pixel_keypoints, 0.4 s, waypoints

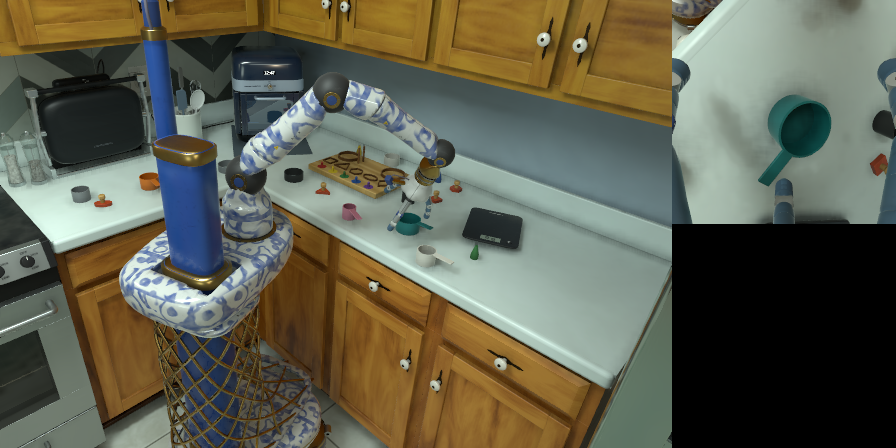R 198 -41 1487, -30 57 77, 47 -61 64, 142, tips 0 -82 147, 71 41 147, -71 41 147. Base. Camera 795, 4 -87 -50

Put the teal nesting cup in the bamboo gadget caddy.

R582441500554503500575455500t500500500i500500500m500500500 B538502525
